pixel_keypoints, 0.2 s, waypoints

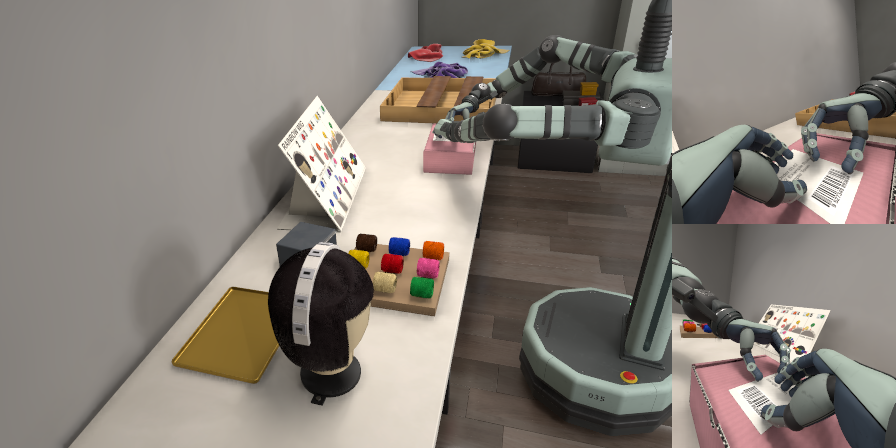R 426 -329 1787, -8 96 -28, -95 -16 -26, 27, tips 10 18 105, 18 58 105, 3 58 105, -10 59 102. L 386 -308 1755, 33 20 92, 74 55 -38, 27, tips 11 -18 105, 18 -58 105, 3 -58 105, -10 -58 102. Base. Camera 769, -8 -85 -51

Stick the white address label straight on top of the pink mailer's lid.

R621318502625365501616362502t503503499i500500500m500500500r500500500 L605348506615372506606364504t501498500i500500500m500500500r500500500 B500500500
